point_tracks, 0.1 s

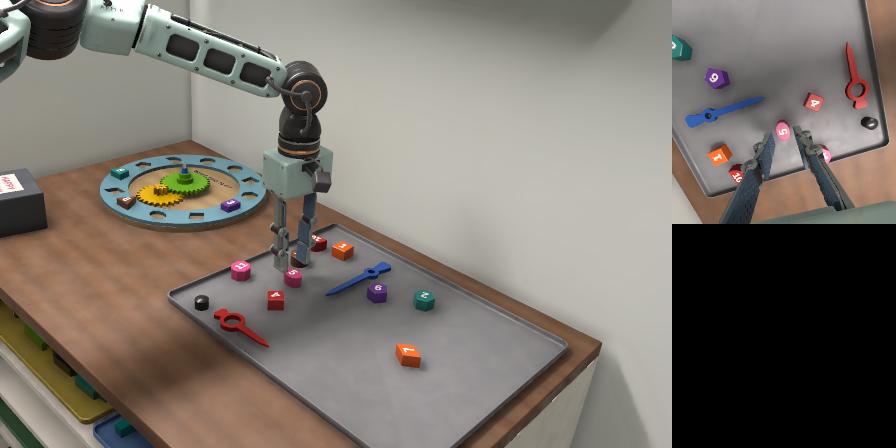R -71 50 1144, -8 88 47, -73 27 -63, 35. Base. Camera 639, 8 -88 -46
0: (295.4, 186.9, 1.088)
1: (304.2, 248.4, 1.161)
2: (278.5, 258.2, 1.126)
base: (0.000, 0.000, 0.000)

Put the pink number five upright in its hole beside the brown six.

0: (296.8, 188.8, 1.087)
1: (305.9, 250.1, 1.160)
2: (280.2, 260.1, 1.126)
